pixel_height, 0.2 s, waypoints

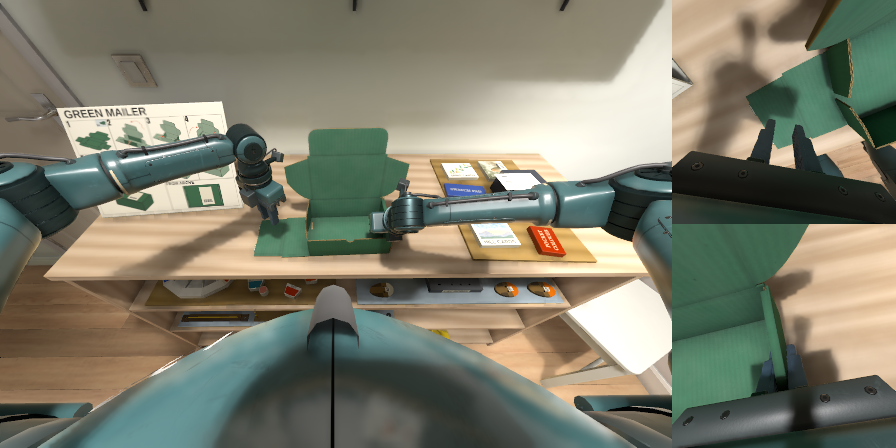R 137 488 407, -1 84 55, 100 -1 3, 10. L -174 436 398, 0 100 0, 81 0 -59, 25. Base. Head -1 49. Camera 513, 0 76 65, 100 0 0

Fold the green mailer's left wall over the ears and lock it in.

R384228013501500499499 L264218064500482500497 B500500500
